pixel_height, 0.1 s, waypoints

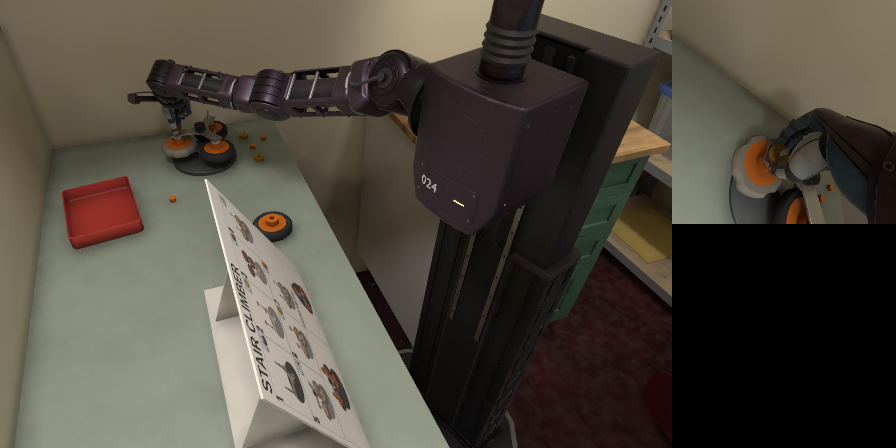R -396 642 1115, 0 100 0, -21 0 98, 21, tips 12 23 105, 20 57 105, 5 57 105, -8 34 55, -18 33 49. Base. Camera 746, 2 65 76, 100 -2 0

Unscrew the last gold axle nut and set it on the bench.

R174128103500462500484t504522493i499489497m500489496r500500497l501500497 B500500500
